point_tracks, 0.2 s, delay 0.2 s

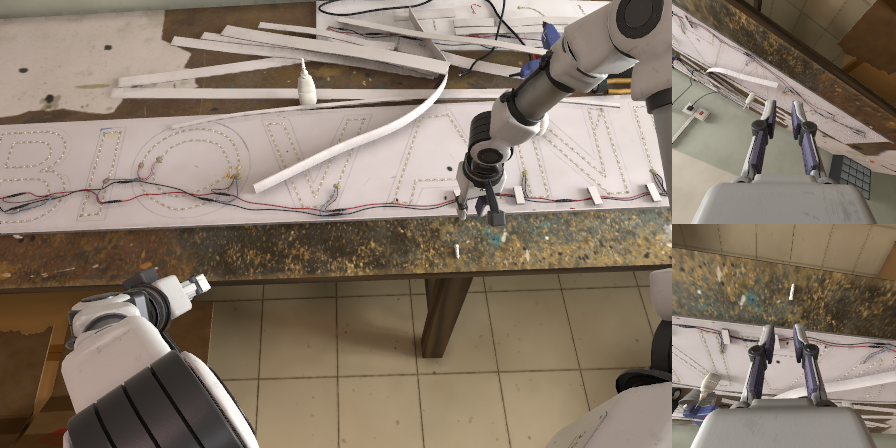R 261 -28 1075, 6 50 87, -98 19 -4, 24. L -215 97 830, 18 -9 98, -85 49 20, 20. Camera 1067, -5 -49 -87
0: (480.6, 172.5, 0.971)
1: (481.6, 206.2, 1.076)
2: (459.2, 210.5, 1.074)
10: (149.8, 307.3, 0.713)
11: (179.8, 294.5, 0.834)
12: (201.2, 282.1, 0.826)

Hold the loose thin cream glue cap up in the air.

0: (467.4, 199.0, 1.037)
1: (469.5, 229.7, 1.140)
2: (447.8, 230.7, 1.142)
10: (162.8, 296.8, 0.740)
11: (192.8, 274.9, 0.860)
12: (213.5, 264.8, 0.848)
